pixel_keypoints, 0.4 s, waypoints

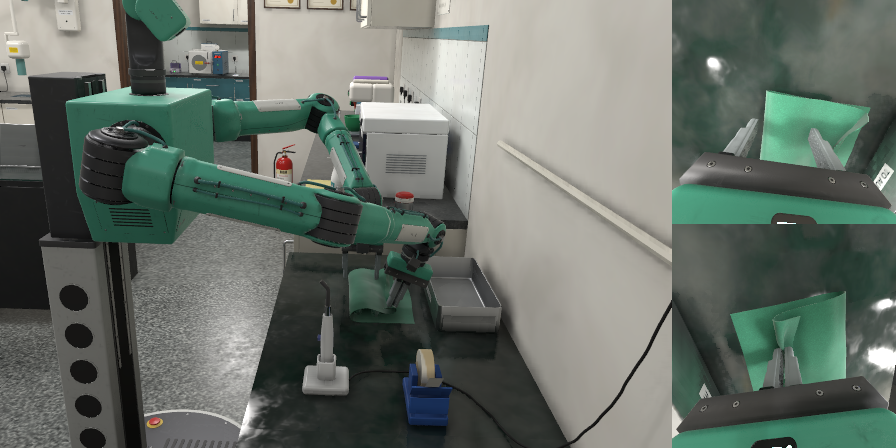R 144 197 1411, -36 88 30, -93 -35 -9, 4. L 68 137 1534, -3 95 32, 100 4 -2, 74. Base. Camera 1421, 3 -95 -32

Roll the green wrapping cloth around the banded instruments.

R575554500561618500550611499 L529521504541583504512580504 B500500500
